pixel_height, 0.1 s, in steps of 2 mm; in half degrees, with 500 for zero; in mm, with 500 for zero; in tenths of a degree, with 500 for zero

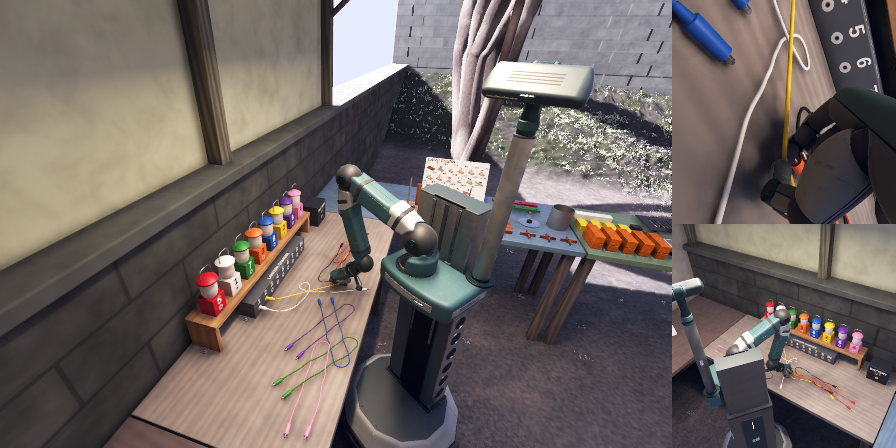R 34 987 1134, 10 91 40, -97 0 23, 0, tips 20 41 104, 19 55 107, 7 45 62. Base. Camera 1752, 1 51 86, 100 -2 0

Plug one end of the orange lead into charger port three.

R340284381499500500500t498500500i501489497m500500501 B500500500
